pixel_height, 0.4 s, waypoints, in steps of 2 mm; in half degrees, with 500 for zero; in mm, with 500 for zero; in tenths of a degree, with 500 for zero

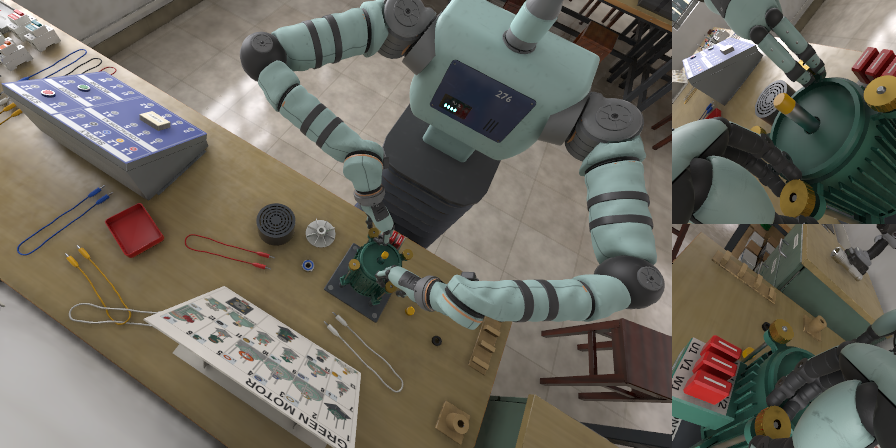R 197 686 326, -1 100 2, 59 3 -81, 22, tips 14 23 104, 20 57 105, 5 57 105. L 231 684 190, 1 100 -1, 78 -1 -63, 26, tips 12 -20 105, 20 -59 105, 4 -59 106. Base. Camera 1659, 13 89 44, 99 -15 0

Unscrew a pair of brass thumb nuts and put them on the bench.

R373231487497603501499t500501500i500500500m500499500 L390285488501602499501t500500500i500500500m501500500 B500500500
